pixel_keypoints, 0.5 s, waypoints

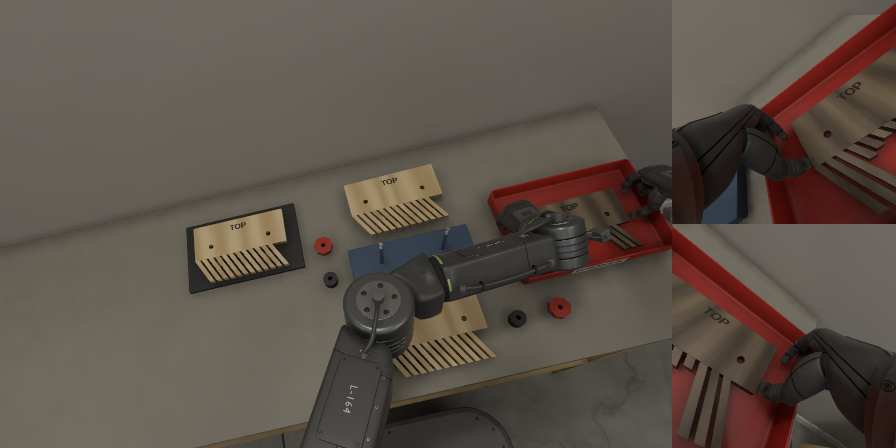R 572 -45 829, 3 46 89, -19 -87 45, 24, tips 23 14 104, 14 65 105, 5 37 62, -9 34 55, -18 33 50. L 354 13 830, 20 41 89, 24 86 -45, 24, tips 25 -14 104, 13 -65 106, 5 -37 62, -9 -34 55, -18 -33 50. Base. Camera 814, -11 -43 -90

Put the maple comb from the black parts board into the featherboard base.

R839409499803480497790447500t489498501i499501500m500500500r500499500l501500500 L691466500685526498674492501t488503500i500499500m500500500r500500500l501500500
